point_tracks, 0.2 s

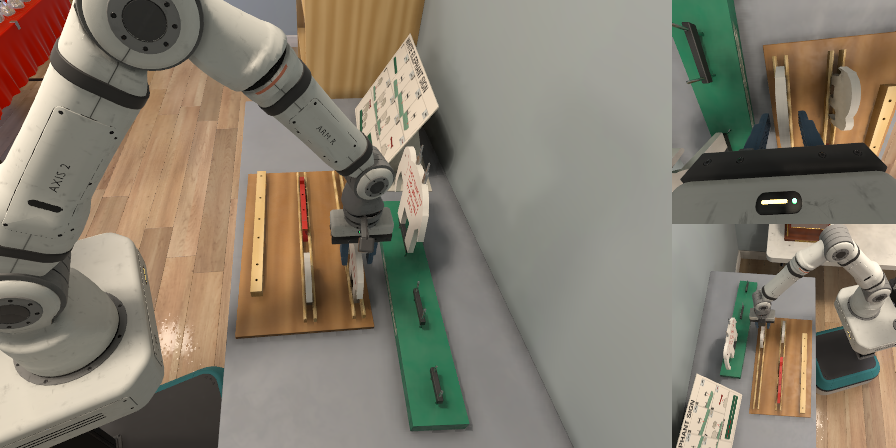R 42 68 789, -3 68 74, -99 5 -9, 40. Base. Camera 732, 3 -68 -73
0: (360.7, 215.6, 0.701)
1: (370.6, 255.6, 0.792)
2: (341.1, 257.3, 0.787)
base: (0.000, 0.000, 0.000)

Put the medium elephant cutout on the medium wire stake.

0: (360.7, 215.5, 0.701)
1: (360.9, 256.1, 0.790)
2: (351.0, 256.7, 0.788)
